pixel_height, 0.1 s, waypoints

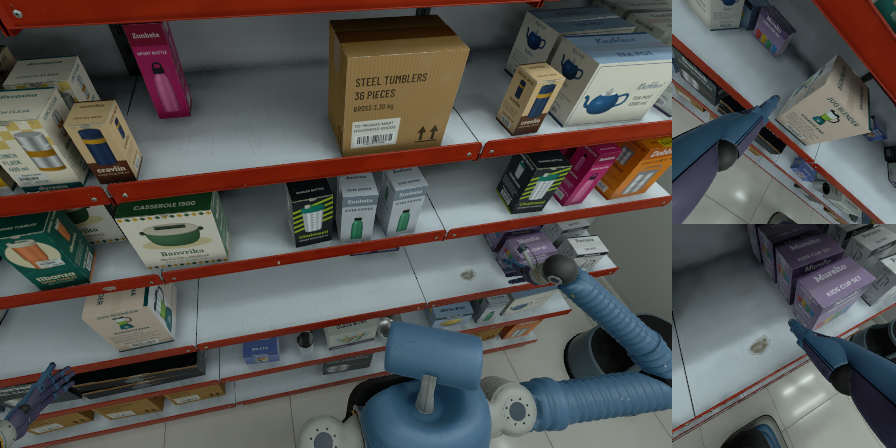R 561 1058 632, -67 74 -4, 55 53 64, 32, tips 62 120 83, 27 161 111, 4 172 117, -18 159 117. L -600 968 273, 79 32 52, 60 -59 -55, 32, tips 62 -120 84, 27 -161 111, 4 -172 118, -18 -163 112. Camera 1182, 2 77 64, 100 -3 0

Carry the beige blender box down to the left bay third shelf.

R505293145496499501501t501500500i500499501m500500500r499503495 L082386213501500500499t499500500i500500500m500501501
